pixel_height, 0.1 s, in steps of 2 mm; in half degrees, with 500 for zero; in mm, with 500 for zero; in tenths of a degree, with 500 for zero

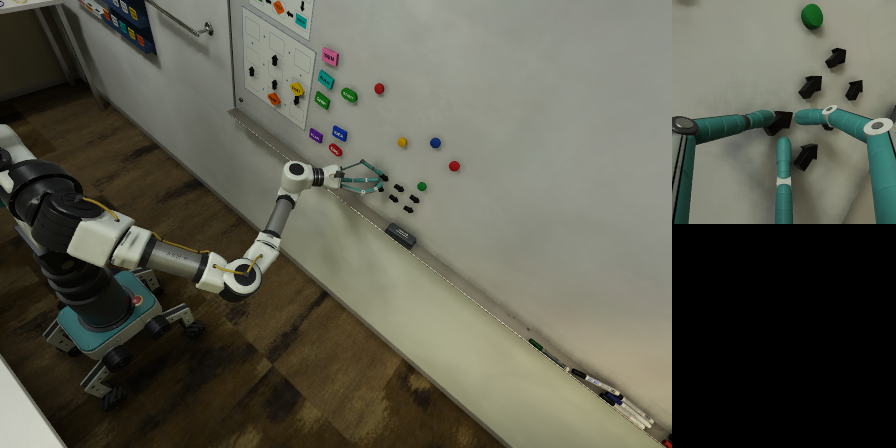R 299 790 794, 97 8 22, 2 91 -42, 24, tips 0 -18 199, 16 10 200, -16 9 200. Base. Camera 1819, 15 79 59, 98 -19 0

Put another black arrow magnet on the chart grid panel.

R380177515500500500501t500500500i500500500m500500500 B500500500
